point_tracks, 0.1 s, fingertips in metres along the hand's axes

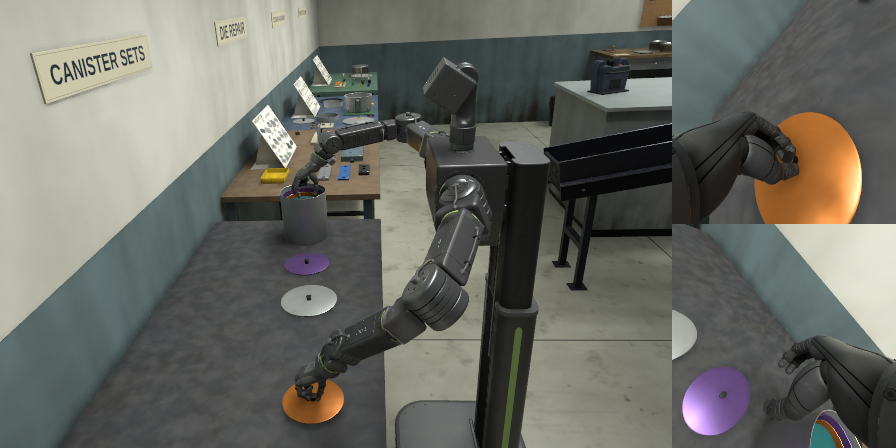R -105 -108 1787, 5 91 41, -98 12 -15, 44, tips 13 11 104, 20 68 105, 5 67 105, -8 34 55, -18 33 50. L -58 421 1229, 5 91 41, 94 9 -32, 10, tips 13 -26 105, 21 -49 106, 5 -48 106, -8 -34 55, -18 -33 50. Base. Camera 908, -5 -91 -41
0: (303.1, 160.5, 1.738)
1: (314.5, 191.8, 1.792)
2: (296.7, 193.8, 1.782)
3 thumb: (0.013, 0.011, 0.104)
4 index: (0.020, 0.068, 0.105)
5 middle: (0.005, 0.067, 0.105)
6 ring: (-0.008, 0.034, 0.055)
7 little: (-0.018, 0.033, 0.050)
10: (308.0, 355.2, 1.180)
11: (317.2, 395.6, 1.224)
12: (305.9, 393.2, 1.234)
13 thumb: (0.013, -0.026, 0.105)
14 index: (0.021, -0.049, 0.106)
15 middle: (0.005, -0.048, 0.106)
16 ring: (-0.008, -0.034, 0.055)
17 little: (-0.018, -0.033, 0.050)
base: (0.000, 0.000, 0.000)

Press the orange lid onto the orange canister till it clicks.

0: (303.1, 160.4, 1.737)
1: (314.5, 191.8, 1.791)
2: (296.8, 193.8, 1.782)
6 ring: (-0.009, 0.034, 0.055)
10: (307.4, 351.2, 1.177)
11: (314.8, 391.4, 1.223)
12: (307.2, 389.8, 1.230)
13 thumb: (0.014, -0.037, 0.101)
14 index: (0.019, -0.044, 0.104)
15 middle: (0.004, -0.041, 0.103)
16 ring: (-0.008, -0.034, 0.053)
17 little: (-0.018, -0.033, 0.048)
